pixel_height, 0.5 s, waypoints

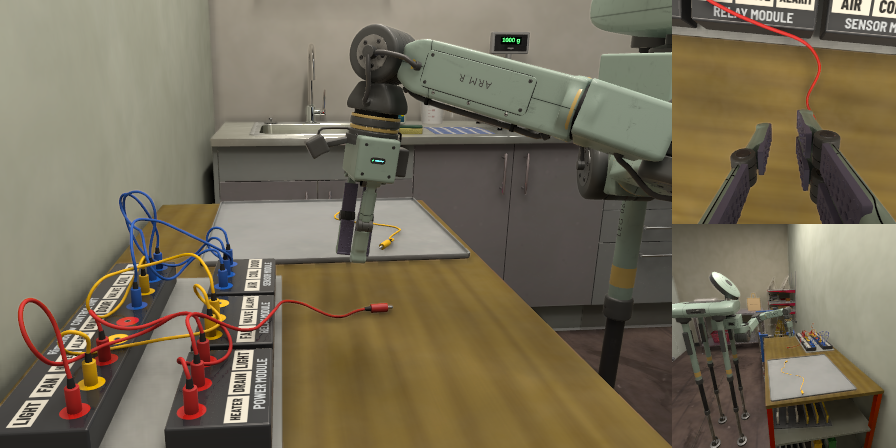R 28 237 750, -13 99 -4, -17 1 98, 23. Base. Camera 357, 0 27 96, 100 0 0

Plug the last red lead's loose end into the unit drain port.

R368279051505498480500 B500500500
